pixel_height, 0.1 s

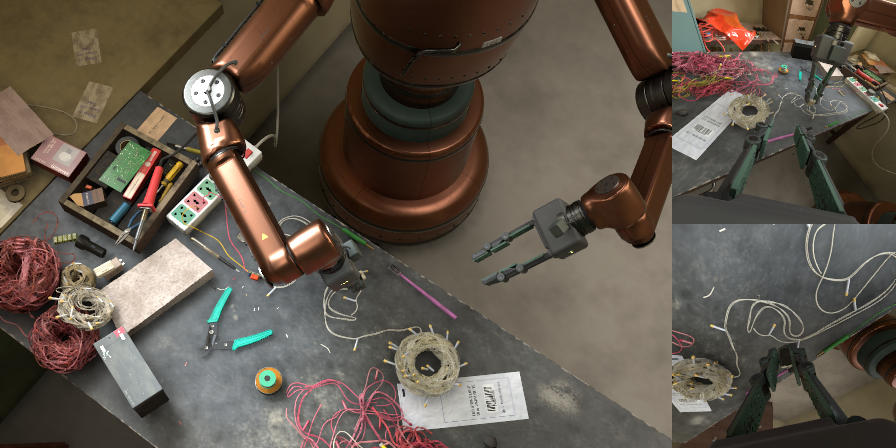R 80 1617 609, 30 95 13, -44 2 90, 20. L 333 1511 597, -77 58 -26, -32 0 95, 38. Camera 1686, 2 91 41, 100 -3 0

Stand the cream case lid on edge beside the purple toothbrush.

R366275061516502471480 L488265175
